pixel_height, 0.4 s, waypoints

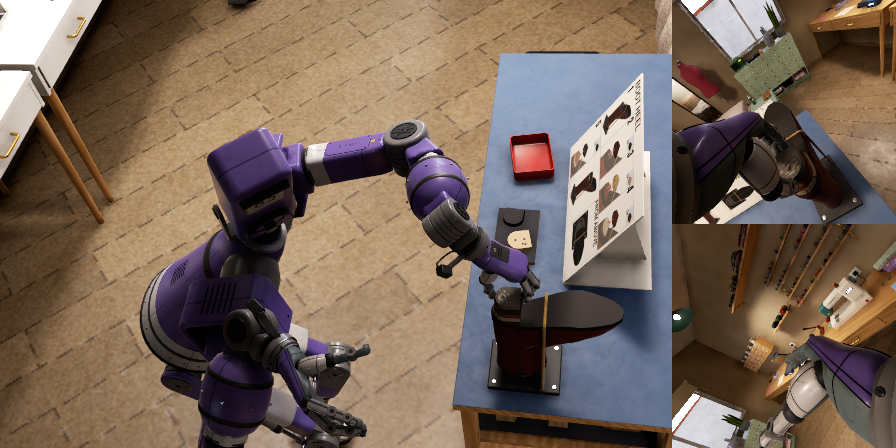R -167 1158 630, 99 -7 -13, -12 11 -99, 96, tips 15 -12 123, 21 106 124, 4 106 125, -13 107 122. L 85 1434 952, 0 100 0, -98 0 21, 42, tips 14 -19 124, 23 -76 125, 6 -76 124, -10 -42 56. Base. Camera 1711, -13 77 63, 99 17 0

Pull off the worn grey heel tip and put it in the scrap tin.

R359386553500500500500 L511274311500500500485t506453481i498527492m499522492r500500500 B500500500
